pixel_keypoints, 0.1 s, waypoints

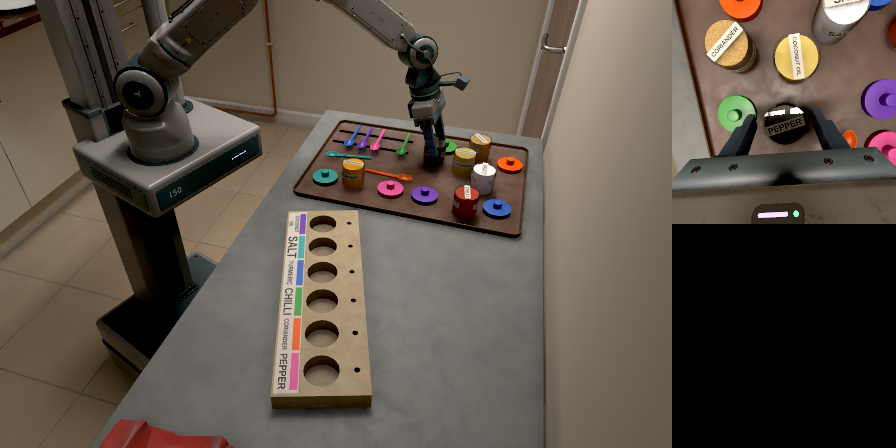R 239 -191 1213, 29 81 51, -38 59 -72, 69. Base. Camera 679, -1 -77 -63

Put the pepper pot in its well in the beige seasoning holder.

R588312503603367505593397501 B500500500
